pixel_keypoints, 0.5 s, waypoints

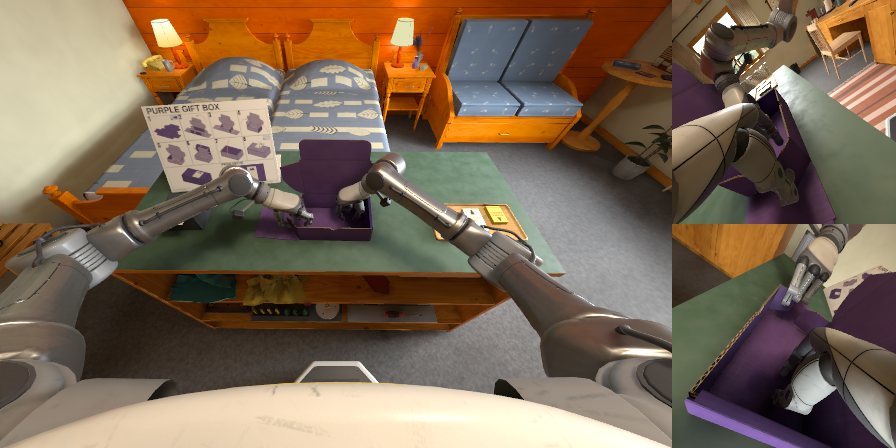R 45 -22 783, 3 61 79, -99 -7 9, 13, tips 15 30 134, 16 71 135, 7 47 80, -11 43 71. L -123 6 728, 17 59 79, -98 11 13, 25, tips 15 -22 122, 17 -79 124, 6 -47 80, -11 -44 72. Base. Head 0 52. Camera 629, 0 -61 -80

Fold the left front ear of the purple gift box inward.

R511456514518492511506492513t500500500i497520502m500500500r500500500 L465459510471497508481496510t500499500i500500500m500500500r500500500 B500500500
